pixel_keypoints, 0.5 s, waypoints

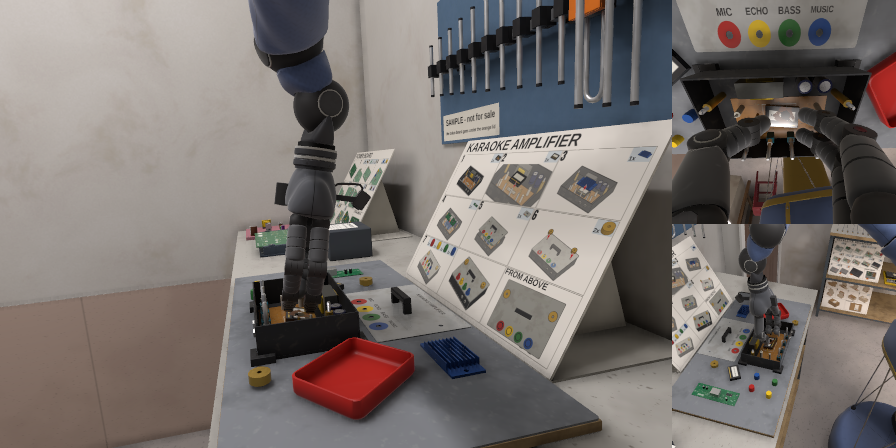R -52 97 602, -12 99 11, 12 12 -99, 35, tips 0 -29 177, 15 28 179, -15 28 178. Base. Camera 252, -7 -98 -16

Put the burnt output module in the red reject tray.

R472490501462603504463622497t500499500i500500500m500500500 B500500500
